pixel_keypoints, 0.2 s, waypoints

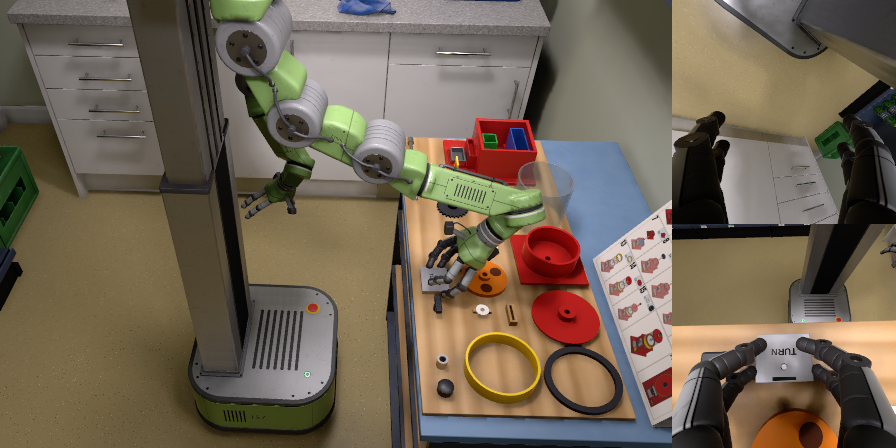R 225 113 1393, -57 58 58, 2 -70 71, 31, tips 18 -26 145, 18 21 144, -18 40 147, -18 -41 146. L -214 -54 1980, -44 43 79, -82 17 -55, 126, tips 18 74 147, 18 -74 147, -18 -74 147, -18 74 147. Base. Camera 1939, 1 -71 -70

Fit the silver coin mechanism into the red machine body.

R638529500601592497599558504t500495501i500510502m500477498r500523498 L445446500411478500451467500 B500500500
